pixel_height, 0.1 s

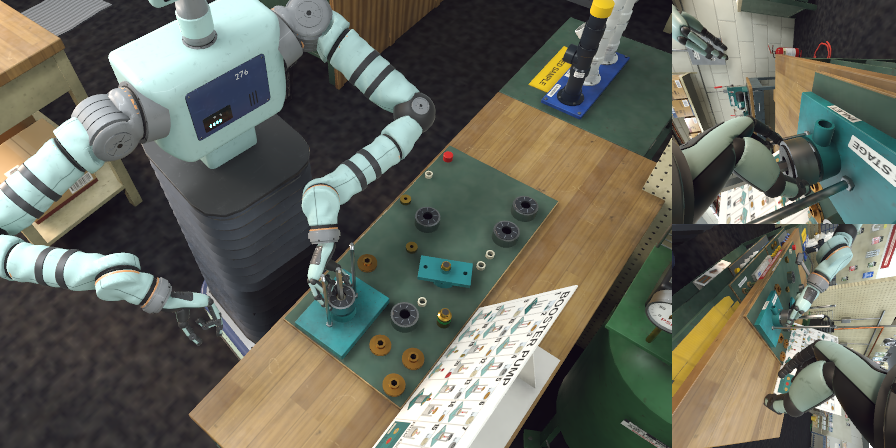R -296 981 472, 25 82 -52, 91 0 42, 16, tips 12 20 104, 13 59 106, 5 36 62. L -53 1052 591, 54 73 -43, 62 0 78, 35, tips 13 -7 105, 13 -72 106, 5 -38 53. Base. Camera 1144, -4 80 59, 100 5 0

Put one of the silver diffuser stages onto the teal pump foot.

Rt500500500i500501500m500500500 L338295085500500500485t501475496i502525496m500500500 B500500500
